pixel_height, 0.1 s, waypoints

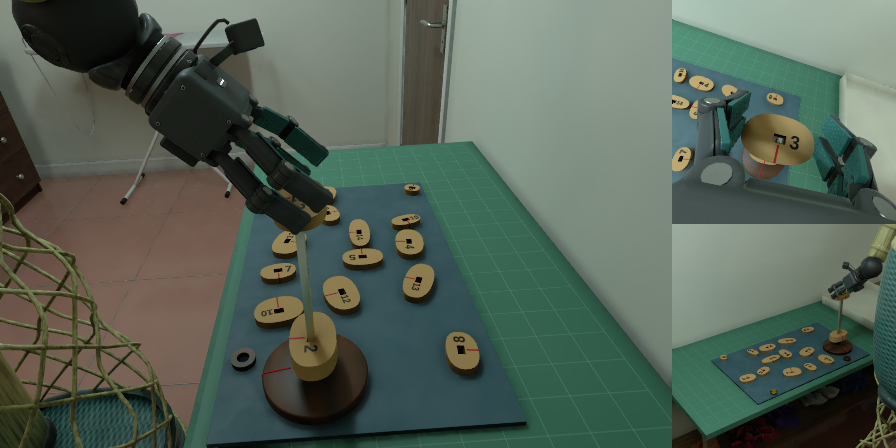R -39 201 391, 71 70 4, 5 0 -100, 85. Camera 498, -3 54 84, 100 5 0

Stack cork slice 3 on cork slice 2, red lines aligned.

R311247219500502501495
